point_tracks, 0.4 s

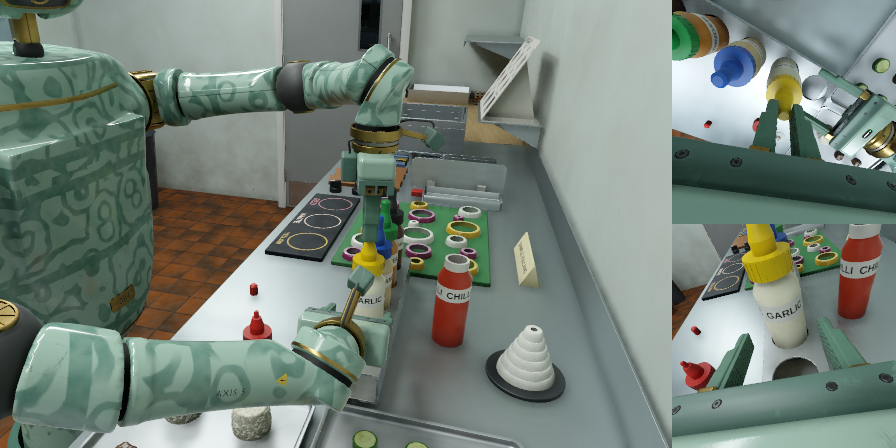R 32 132 713, 23 -8 97, 97 13 -22, 72. L 49 9 721, -3 92 39, 0 39 -92, 14. Base. Camera 1387, 2 -92 -39
0: (338.9, 341.1, 0.597)
1: (326.7, 309.9, 0.723)
2: (389.4, 320.6, 0.703)
10: (373.9, 148.2, 0.674)
11: (369.8, 234.1, 0.705)
12: (368.2, 224.7, 0.736)
base: (0.000, 0.000, 0.000)

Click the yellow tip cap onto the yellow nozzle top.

0: (338.5, 340.9, 0.597)
1: (326.4, 309.8, 0.723)
2: (389.1, 320.5, 0.703)
10: (373.5, 151.3, 0.674)
11: (369.3, 236.0, 0.708)
12: (368.1, 228.6, 0.732)
